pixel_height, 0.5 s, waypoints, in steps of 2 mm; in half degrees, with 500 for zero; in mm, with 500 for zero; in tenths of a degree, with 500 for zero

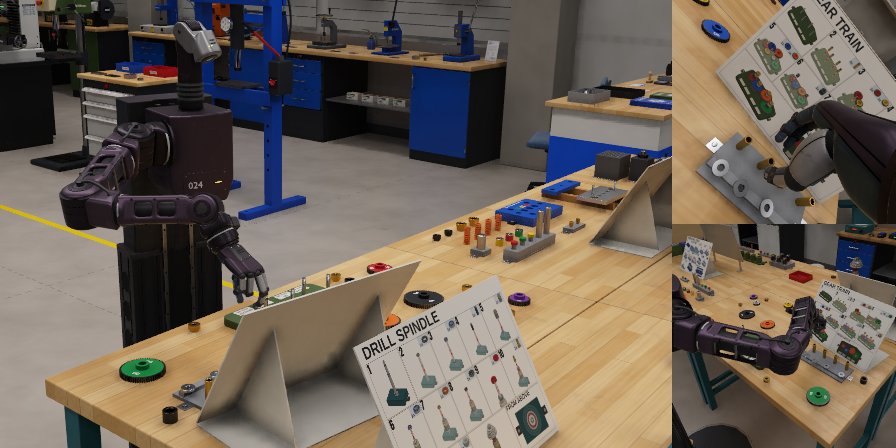R -163 656 1633, 0 100 0, 84 0 -54, 30, tips 12 18 104, 20 60 105, 5 61 105, -8 34 56, -18 33 50. Base. Camera 1671, 0 29 96, 100 -2 0

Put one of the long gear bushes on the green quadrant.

R248315491t500500499i500500500m500500500r500500500l500500499 B500500500
